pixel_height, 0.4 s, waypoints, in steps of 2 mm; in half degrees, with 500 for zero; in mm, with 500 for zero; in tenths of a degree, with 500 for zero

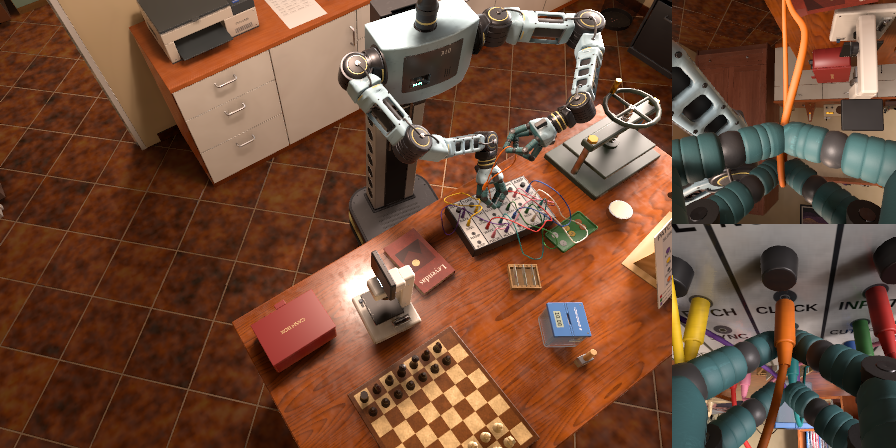R 451 1411 930, 19 76 -62, 96 0 30, 0, tips 18 -7 129, 19 7 129, -19 7 130, -19 -7 130. L 447 1149 945, -83 50 -25, 29 0 -96, 0, tips 19 5 109, 19 -6 108, -19 -7 129, -19 6 129. Base. Camera 2265, -5 85 52, 100 6 0

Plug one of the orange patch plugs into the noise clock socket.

R491200429500500500522t501488503i500511502m500510501r500489501 L509149559t500487489i500518481m500504498r500497499 B500500500
